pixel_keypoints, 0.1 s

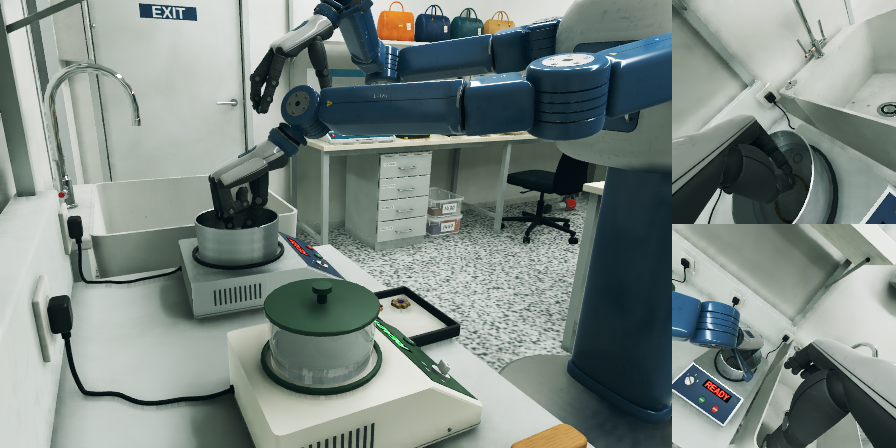R -86 -269 1049, -1 95 31, -90 12 -41, 136, tips 21 -15 175, 30 148 177, 6 149 178, -18 150 173, -40 147 146. L -197 14 946, -8 95 29, 99 3 16, 0, tips 22 -56 177, 24 -76 178, 9 -64 89, -14 -61 79, -31 -59 73. Camera 424, 2 -95 -31

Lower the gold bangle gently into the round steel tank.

R460236500492320500428321500 L405431505409517505399517505t501485495i502516494m500500500r500500500l501500501
